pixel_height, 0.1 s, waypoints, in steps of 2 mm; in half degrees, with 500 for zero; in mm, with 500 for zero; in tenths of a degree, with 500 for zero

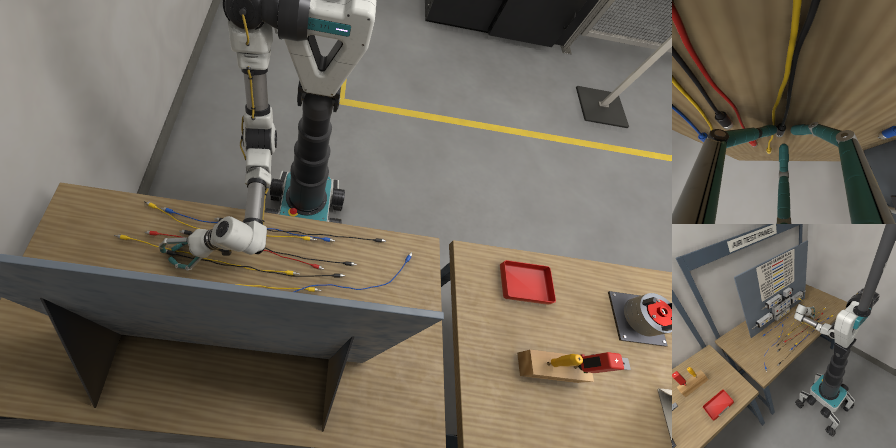R -364 1144 433, -73 68 4, -39 -36 -85, 25, tips 0 -19 200, 16 9 199, -17 10 199. Base. Camera 1964, 12 89 44, 99 -13 0

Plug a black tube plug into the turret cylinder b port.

R168254410500494500501t500500499i500500500m500500500 B500500500
